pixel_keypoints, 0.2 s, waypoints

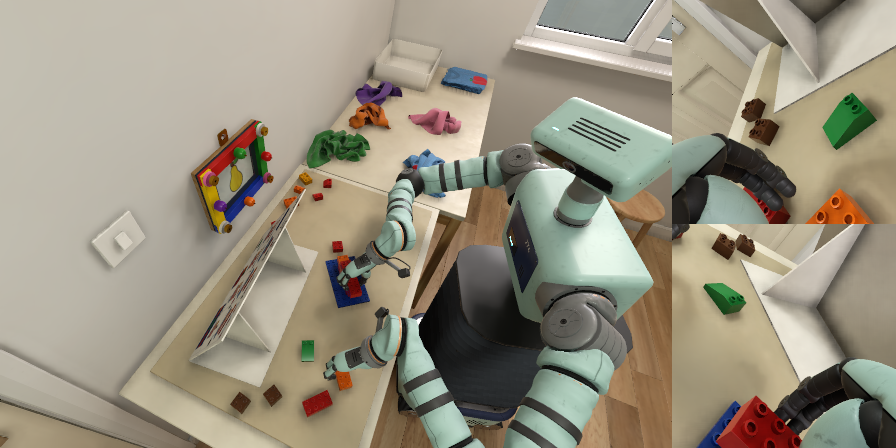R 49 169 906, -7 67 74, -97 13 -21, 26, tips 12 21 104, 17 59 105, 3 60 105. L 18 343 771, -6 64 76, 96 -16 22, 42, tips 13 -12 104, 18 -66 105, 3 -66 105. Base. Camera 868, 6 -65 -76

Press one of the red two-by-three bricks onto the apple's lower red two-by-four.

R522554508521590506511592509t502519494i500486496m500493498 L512688502517710500495719502t500500500i500499500m500500500 B500500500
